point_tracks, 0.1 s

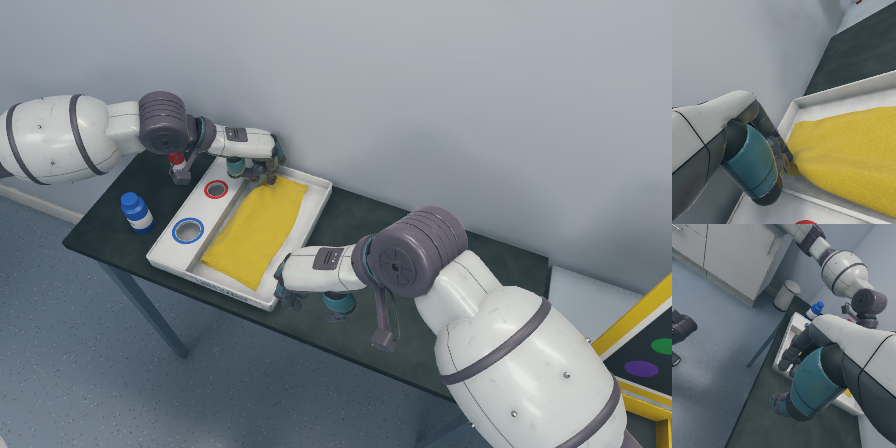R -32 126 686, -4 54 84, -93 -34 17, 37, tips 21 29 153, 30 87 154, 6 87 154. L -145 -101 956, 19 44 88, -94 34 3, 0, tips 30 -54 100, 26 -59 153, 8 -55 93. Base. Camera 777, 4 -55 -84
0: (314.2, 269.6, 0.585)
1: (331.3, 311.6, 0.681)
2: (297.3, 298.0, 0.691)
3: (0.021, 0.029, 0.153)
4: (0.030, 0.087, 0.154)
5: (0.006, 0.087, 0.154)
10: (247.7, 142.9, 0.851)
11: (263.6, 177.8, 0.957)
12: (272.3, 174.6, 0.956)
13: (0.030, -0.054, 0.100)
14: (0.026, -0.059, 0.153)
15: (0.008, -0.055, 0.093)
base: (0.000, 0.000, 0.000)

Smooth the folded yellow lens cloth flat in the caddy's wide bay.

0: (314.4, 269.1, 0.586)
1: (331.3, 311.2, 0.682)
2: (297.6, 297.7, 0.691)
3: (0.021, 0.030, 0.153)
10: (246.7, 143.4, 0.855)
11: (262.3, 178.2, 0.960)
12: (271.0, 175.0, 0.960)
14: (0.026, -0.059, 0.154)
15: (0.009, -0.054, 0.093)
